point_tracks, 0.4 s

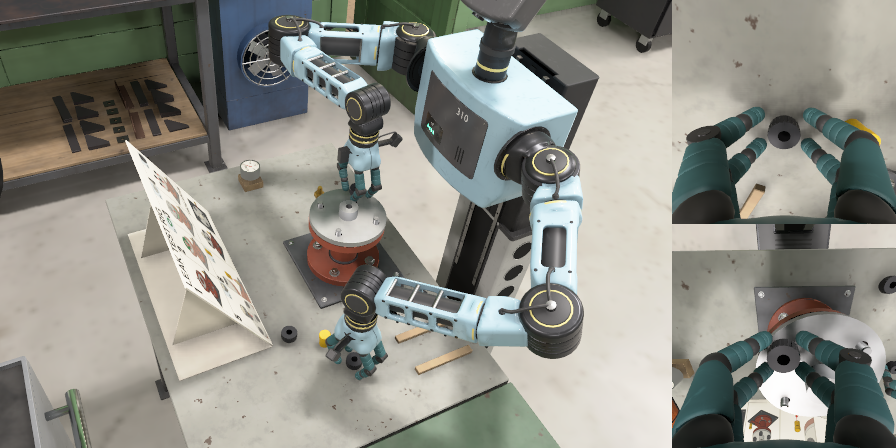R 47 -76 1348, -7 70 71, 44 66 -62, 22, tips 18 -19 131, 19 19 131, -19 19 131, -19 -19 131. L 36 269 1223, -6 70 71, -78 -48 40, 37, tips 18 26 131, 19 -27 131, -19 -27 131, -19 26 131. Base. Camera 1073, 6 -70 -71
0: (361.7, 144.2, 1.263)
1: (352.0, 182.0, 1.361)
2: (360.8, 194.0, 1.335)
3: (0.018, -0.019, 0.131)
4: (0.019, 0.019, 0.131)
5: (-0.019, 0.019, 0.131)
6: (-0.019, -0.019, 0.131)
10: (358.7, 323.5, 1.137)
11: (341.8, 351.1, 1.234)
12: (364.7, 367.3, 1.211)
13: (0.018, 0.026, 0.131)
14: (0.019, -0.027, 0.131)
15: (-0.019, -0.027, 0.131)
16: (-0.019, 0.026, 0.131)
base: (0.000, 0.000, 0.000)

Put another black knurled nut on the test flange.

0: (361.6, 144.3, 1.263)
1: (353.4, 183.7, 1.357)
2: (359.2, 192.5, 1.338)
3: (0.018, -0.013, 0.131)
4: (0.019, 0.013, 0.131)
5: (-0.019, 0.014, 0.131)
6: (-0.019, -0.014, 0.131)
10: (358.7, 323.6, 1.137)
11: (341.8, 351.1, 1.234)
12: (364.8, 367.3, 1.211)
15: (-0.019, -0.026, 0.131)
16: (-0.019, 0.027, 0.132)
